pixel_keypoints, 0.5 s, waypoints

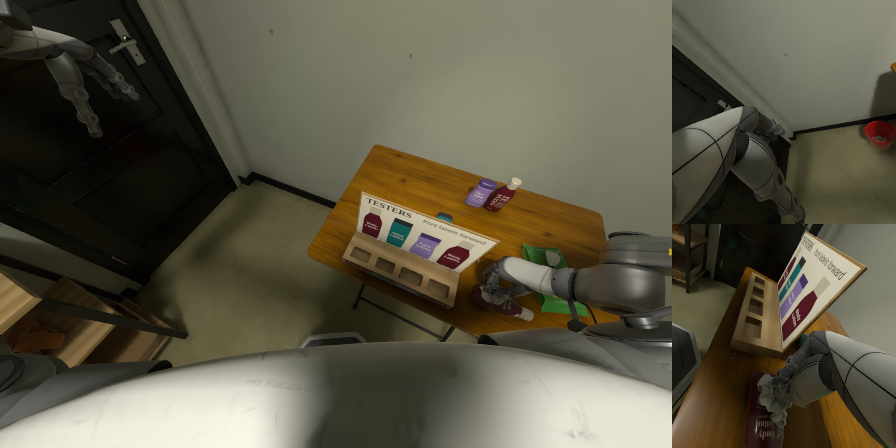R 410 170 592, -2 56 83, -63 -65 43, 0, tips 17 41 135, 25 54 136, 6 52 136, -11 51 132. L -421 -216 425, 0 55 84, 7 83 -55, 104, tips 9 10 133, 25 -112 135, 6 -113 135, -11 -113 131. Base. Camera 637, 0 -55 -84

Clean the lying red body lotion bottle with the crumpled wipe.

R707587470673614475666606475t502521492i497488495m500494497 L210209497262358498293304498 B500500500
